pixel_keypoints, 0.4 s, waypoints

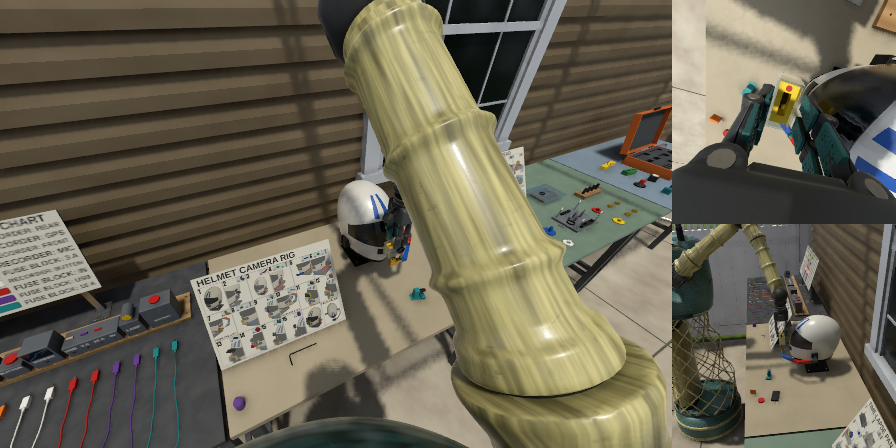R 203 47 882, 0 76 65, -43 -58 69, 36. Base. Head -15 40. Camera 1683, 0 -77 -64

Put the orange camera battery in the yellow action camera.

R566472488 B500500500
